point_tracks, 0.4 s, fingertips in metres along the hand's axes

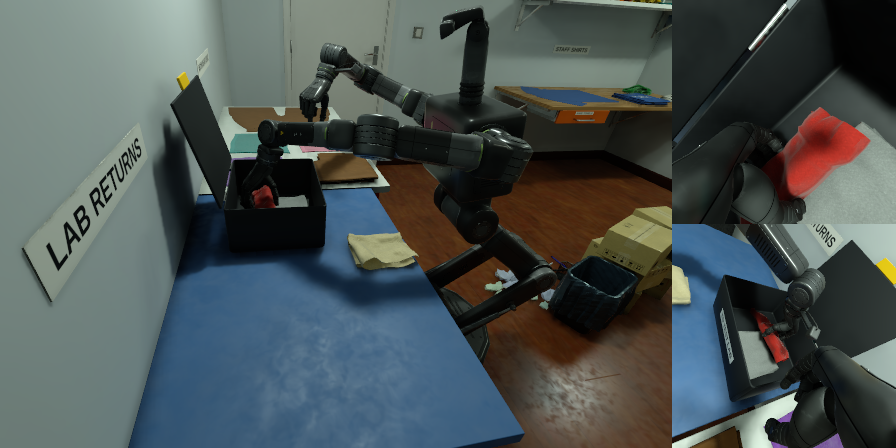R -65 -334 1150, -6 85 53, -57 41 -71, 24, tips 15 20 124, 15 74 126, 7 43 74, -10 40 66, -22 39 60. L -213 -57 1045, 28 84 47, 95 -30 -3, 53, tips 16 -15 125, 21 -83 125, 4 -83 125, -13 -81 122, -28 -79 109. Base. Camera 577, 5 -84 -53
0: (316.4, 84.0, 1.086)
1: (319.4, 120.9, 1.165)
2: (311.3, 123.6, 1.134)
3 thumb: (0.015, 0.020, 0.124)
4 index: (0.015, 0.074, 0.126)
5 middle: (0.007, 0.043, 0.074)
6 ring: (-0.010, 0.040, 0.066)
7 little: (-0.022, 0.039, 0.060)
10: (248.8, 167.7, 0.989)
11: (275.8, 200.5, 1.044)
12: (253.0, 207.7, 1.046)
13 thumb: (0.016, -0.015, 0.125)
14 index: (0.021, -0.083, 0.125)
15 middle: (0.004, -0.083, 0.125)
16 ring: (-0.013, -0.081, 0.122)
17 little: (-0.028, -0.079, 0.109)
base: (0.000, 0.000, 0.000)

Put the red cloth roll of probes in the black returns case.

0: (316.5, 83.9, 1.085)
1: (319.4, 120.8, 1.165)
2: (311.4, 123.5, 1.134)
4 index: (0.015, 0.073, 0.126)
6 ring: (-0.010, 0.040, 0.065)
7 little: (-0.021, 0.039, 0.059)
10: (247.9, 169.7, 0.992)
11: (271.5, 203.6, 1.048)
12: (253.1, 208.8, 1.049)
13 thumb: (0.017, -0.036, 0.120)
14 index: (0.021, -0.070, 0.124)
15 middle: (0.004, -0.077, 0.125)
16 ring: (-0.013, -0.079, 0.121)
